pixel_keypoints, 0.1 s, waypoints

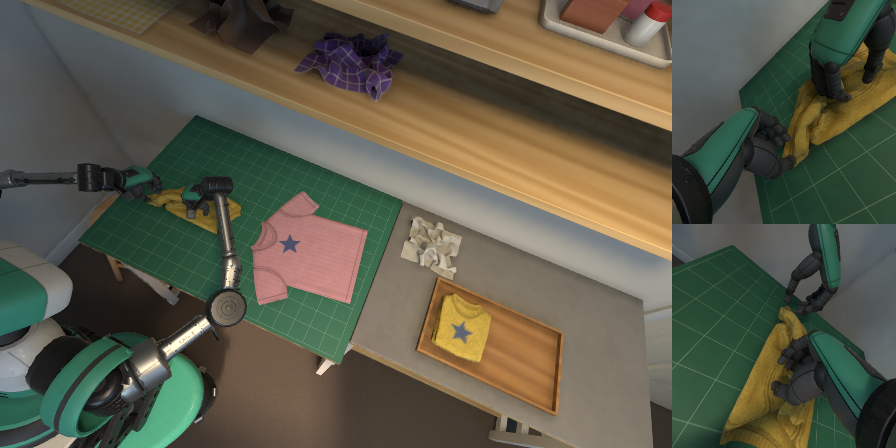R -447 -46 1083, -12 49 86, -89 -44 12, 28, tips 15 25 124, 21 68 125, 4 68 126, -13 68 122, -27 71 109. L -593 -95 1066, -12 48 87, -47 75 -48, 22, tips 15 -29 125, 21 -66 125, 4 -65 126, -12 -66 122, -28 -68 109. Base. Camera 1007, 12 -48 -87

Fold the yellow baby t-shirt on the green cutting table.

R354447504372484503357473504t500500500i500500500m500500500r500500500l500500500 L304425516313467512324451516t500500500i500500500m500500500r500500500l500501500 B500500500
